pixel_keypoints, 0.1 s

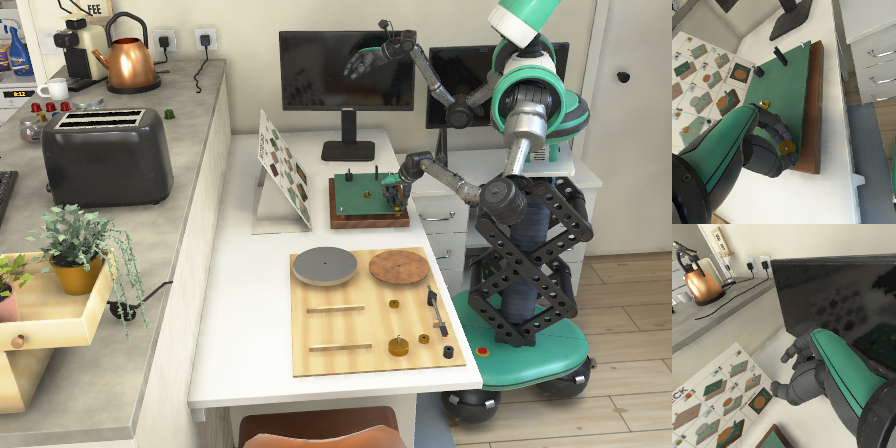R 49 -513 2228, -67 74 1, -47 -43 77, 20, tips 14 23 124, 15 71 126, 7 44 74, -10 40 66, -22 39 59. L 196 -62 2057, 0 87 50, 55 42 -73, 18, tips 18 -30 124, 24 -62 125, 6 -64 126, -10 -43 56, -22 -42 51. Base. Camera 1034, -2 -87 -49

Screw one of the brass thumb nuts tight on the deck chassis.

R537236500517277498509272502t500500500i500500500m500500500r500500499l500500499 L562418499562472502559467497t494487496i499508498m500509496r500500500l500500500 B500500500
